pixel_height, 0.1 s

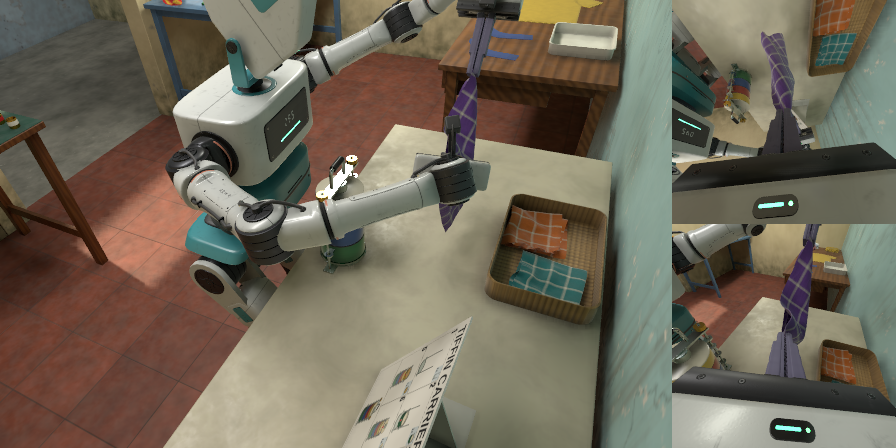R 197 561 805, 17 47 87, 97 7 -23, 2. L 272 443 979, -26 77 -58, 91 0 -42, 2. Base. Camera 855, -4 66 75, 100 6 0

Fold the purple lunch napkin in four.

R449162302491503502498 L474073404502500499498 B500500500
